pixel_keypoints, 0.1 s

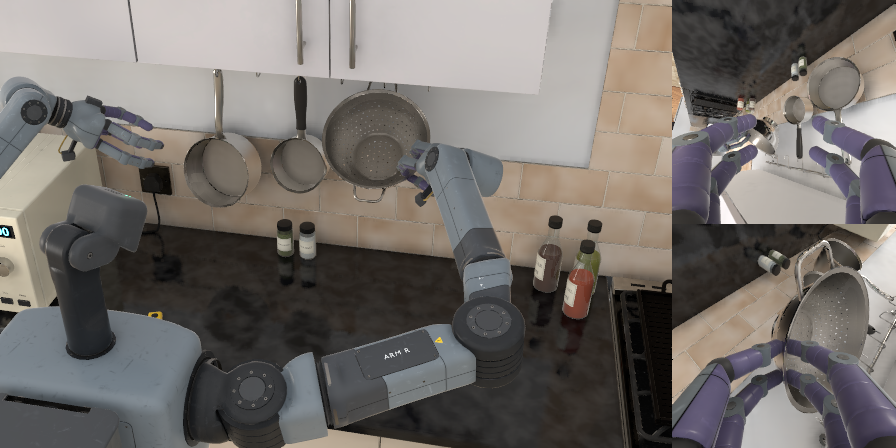R 174 -124 1832, -36 -11 93, -69 -64 -34, 0, tips 22 -9 174, 22 8 175, -22 8 176, -22 -10 176. L -403 -171 1779, 76 26 59, -41 -50 76, 69, tips 22 44 176, 22 -44 176, -22 -45 176, -22 44 176. Camera 1274, 0 -84 -55

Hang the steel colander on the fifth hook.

R604430510581424509575415508t500518491i500470483m500467479r500531483 L258351500306365501316393499t500500500i500500500m500500500r500500500
